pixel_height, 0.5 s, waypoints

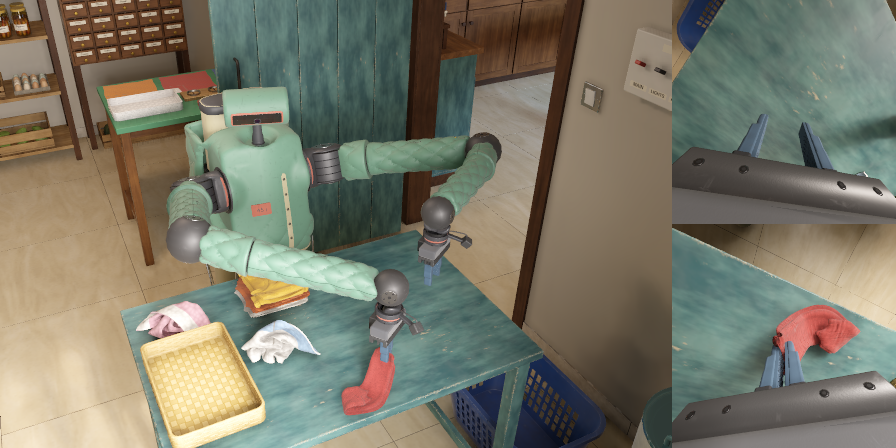R 117 1188 1247, -2 100 -5, -49 -5 -87, 5. L 261 1137 1509, 0 100 0, -52 0 -85, 44. Base. Camera 1282, 0 54 84, 100 1 0

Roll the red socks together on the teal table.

R378344143504506498501 L431275145 B500500500
